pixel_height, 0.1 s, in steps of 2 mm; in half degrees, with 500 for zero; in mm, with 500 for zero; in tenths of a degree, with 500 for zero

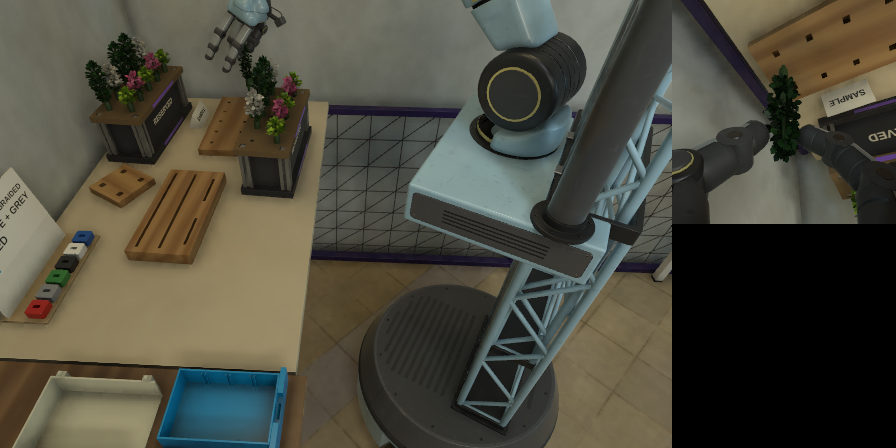R -257 525 1237, -31 94 15, -53 -4 -85, 23, tips 0 -25 175, 30 105 171, 0 21 177, -30 106 171. Base. Camera 1521, 0 70 71, 100 0 0

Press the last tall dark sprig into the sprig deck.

R239039517500503499485t500515495i500494504m500478491r500492504
